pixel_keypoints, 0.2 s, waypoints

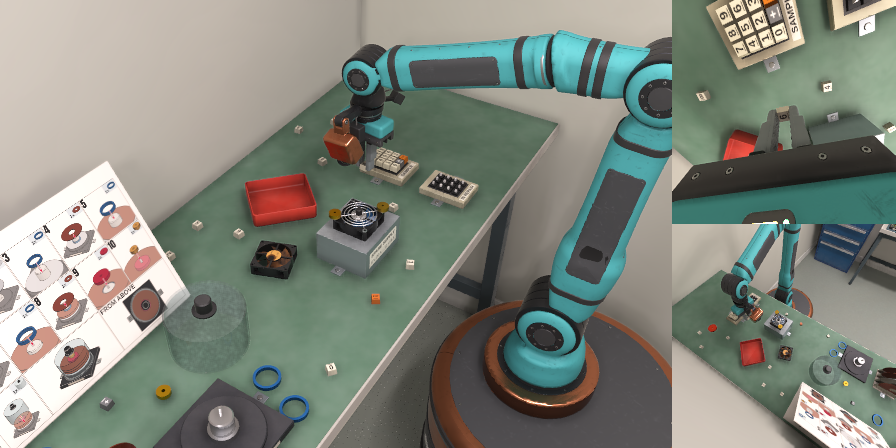R 64 -135 1583, 0 76 65, 78 41 -48, 16. Base. Camera 1817, -1 -76 -65

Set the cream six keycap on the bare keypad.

R561333507553400505564407508 B500500500
